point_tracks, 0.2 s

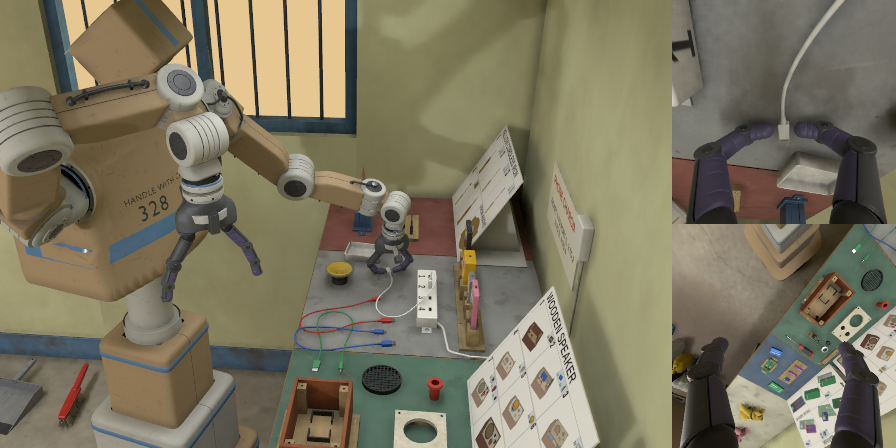R -192 88 1104, 1 88 48, 87 -24 42, 126, tips 0 -74 146, 0 74 147. L 146 135 1958, -3 75 66, -98 10 -17, 20, tips 0 19 130, 0 -18 130. Base. Camera 1854, -1 -88 -48
0: (204.6, 211.1, 1.047)
1: (166.6, 292.3, 1.073)
2: (255.2, 266.7, 1.135)
3: (0.000, -0.074, 0.146)
4: (0.000, 0.074, 0.147)
10: (391.2, 240.0, 1.879)
11: (380.5, 272.7, 1.955)
12: (394.6, 271.0, 1.962)
13: (0.000, 0.019, 0.130)
14: (0.000, -0.018, 0.130)
base: (0.000, 0.000, 0.000)

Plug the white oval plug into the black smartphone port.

0: (204.9, 211.2, 1.047)
1: (166.8, 292.3, 1.073)
2: (255.3, 266.8, 1.135)
10: (391.0, 240.5, 1.880)
11: (381.1, 273.1, 1.956)
12: (393.6, 271.6, 1.962)
13: (0.000, 0.015, 0.130)
14: (0.000, -0.013, 0.130)
